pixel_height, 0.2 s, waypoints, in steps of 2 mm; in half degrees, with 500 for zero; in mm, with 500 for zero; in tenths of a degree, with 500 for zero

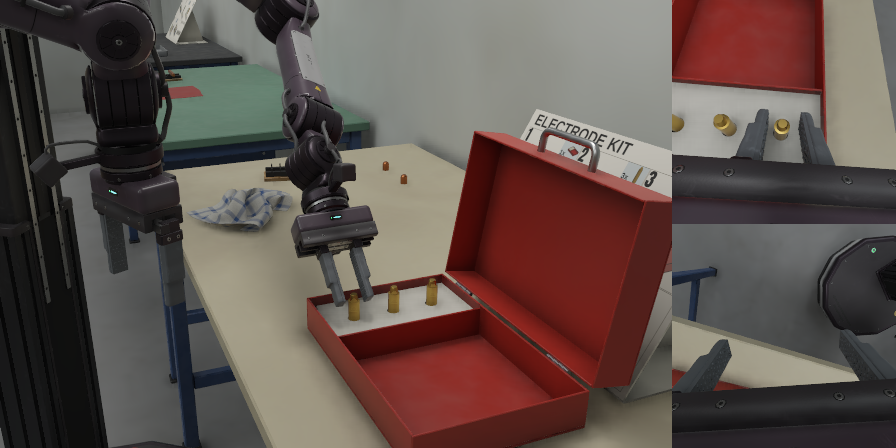R -220 341 739, 0 100 0, -70 0 71, 110. L 17 440 890, 26 70 -67, -93 1 -36, 30. Base. Camera 1333, 0 35 94, 100 1 0

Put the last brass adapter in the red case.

R144276496500500500500 L352293447500500500505
